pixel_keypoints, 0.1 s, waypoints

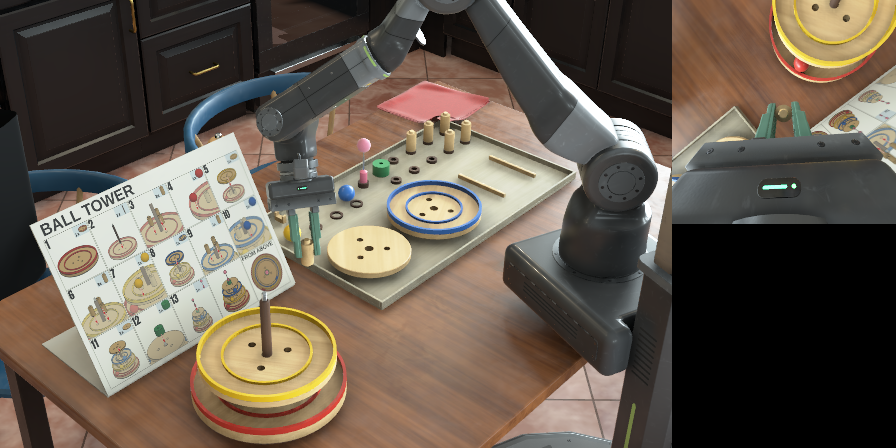R -49 43 1784, 11 99 12, -98 13 -17, 21. Base. Camera 1152, -1 -84 -55

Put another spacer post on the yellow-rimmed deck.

R431467451447575451435577452 B500500500
